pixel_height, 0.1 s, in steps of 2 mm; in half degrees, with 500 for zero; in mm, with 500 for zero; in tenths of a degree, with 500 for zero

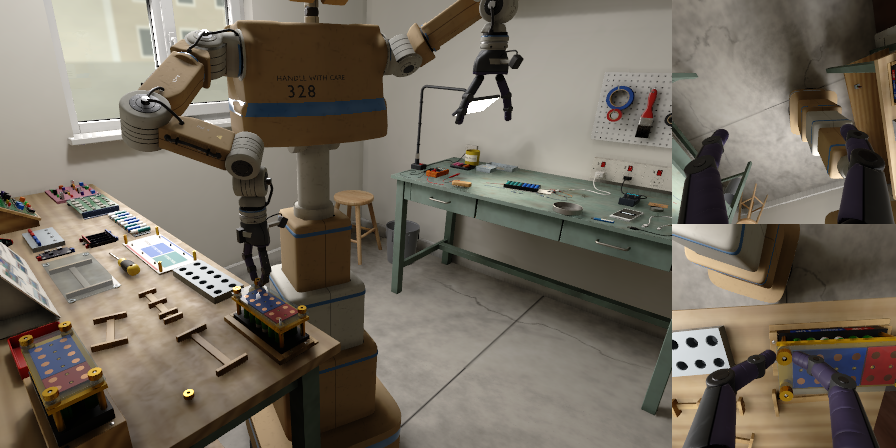R -184 479 874, -1 100 0, 62 0 -78, 17, tips 0 -17 146, 0 16 146. L 355 129 1030, 0 100 0, -91 0 -41, 126, tips 0 75 146, 0 -74 147. Base. Camera 1371, 0 36 93, 100 0 0

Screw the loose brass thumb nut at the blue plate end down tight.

R256276448500479500513t500494500i500507500 B500500500
